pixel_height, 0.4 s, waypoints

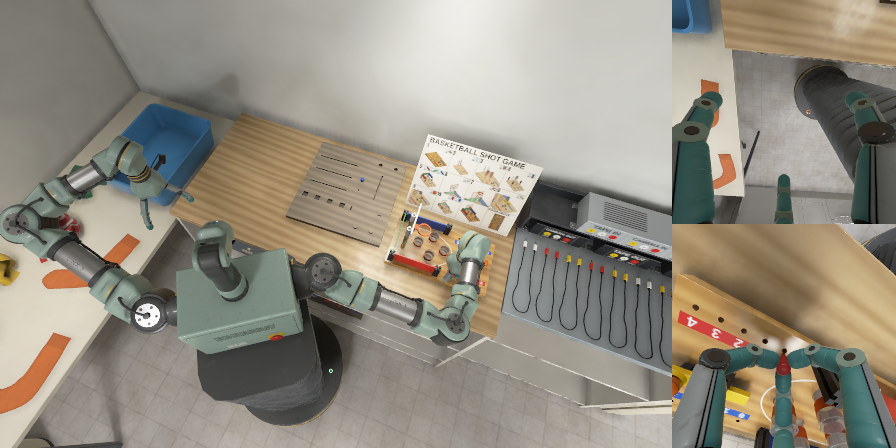R 420 1231 471, -2 100 -2, -93 -1 36, 11, tips 0 -14 132, 12 6 132, -11 6 132. L -540 948 599, 0 100 0, 97 0 23, 142, tips 0 82 147, 71 -41 147, -71 -41 147. Base. Camera 1277, 0 87 49, 100 0 0

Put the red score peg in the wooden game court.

R450274042500500500489t500503498i496498497m504498497 L163203329500500500500 B500500500
